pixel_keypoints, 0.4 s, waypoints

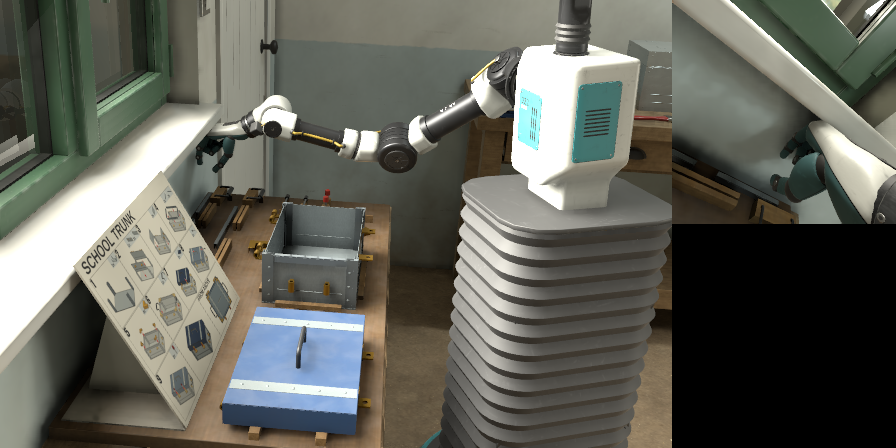R -324 -153 1961, -41 83 38, -90 -43 -5, 15, tips 15 26 125, 15 68 126, 6 44 75, -10 40 66, -22 39 60. Base. Camera 765, 4 -92 -38

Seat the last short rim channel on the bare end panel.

R391344497380409498370402498t500500500i500499500m500500500r500500500l500500499 B500500500
